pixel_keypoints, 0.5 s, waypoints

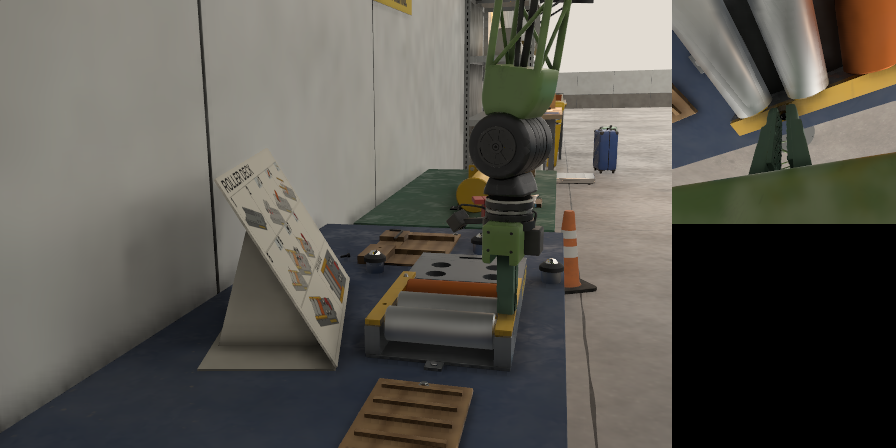R 242 128 960, 3 98 20, 43 -20 88, 8. Base. Camera 384, -3 -98 -21

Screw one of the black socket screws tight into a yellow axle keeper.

R670508500666637496671626503 B500500500
